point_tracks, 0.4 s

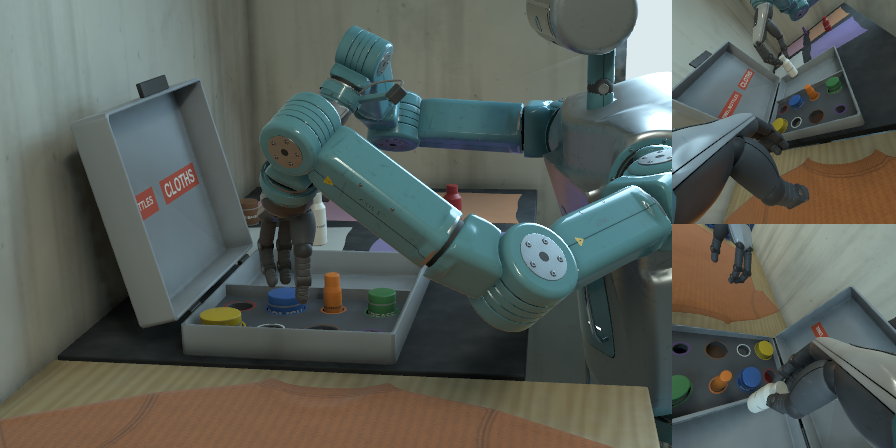R -33 -43 1568, 4 97 26, -86 16 -48, 14, tips 16 30 125, 21 59 126, 4 59 125. L -54 69 1263, 4 97 25, 37 22 -90, 60, tips 15 -9 124, 21 -83 126, 4 -84 126. Base. Camera 540, -3 -97 -25
0: (308.7, 112.6, 1.537)
1: (322.6, 191.8, 1.576)
2: (302.3, 195.3, 1.559)
3: (0.016, 0.030, 0.125)
4: (0.021, 0.059, 0.126)
5: (0.004, 0.059, 0.125)
10: (284.5, 182.2, 1.233)
11: (301.1, 290.5, 1.227)
12: (278.9, 272.3, 1.299)
13: (0.015, -0.009, 0.124)
14: (0.021, -0.083, 0.126)
15: (0.004, -0.084, 0.126)
base: (0.000, 0.000, 0.000)

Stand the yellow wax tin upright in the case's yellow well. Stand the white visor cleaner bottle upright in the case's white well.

0: (280.6, 120.3, 1.460)
1: (290.9, 204.3, 1.495)
2: (278.4, 206.5, 1.485)
3: (0.017, 0.043, 0.121)
4: (0.021, 0.049, 0.123)
5: (0.004, 0.056, 0.124)
10: (284.5, 182.2, 1.232)
11: (301.2, 290.5, 1.227)
12: (278.9, 272.2, 1.299)
14: (0.021, -0.084, 0.126)
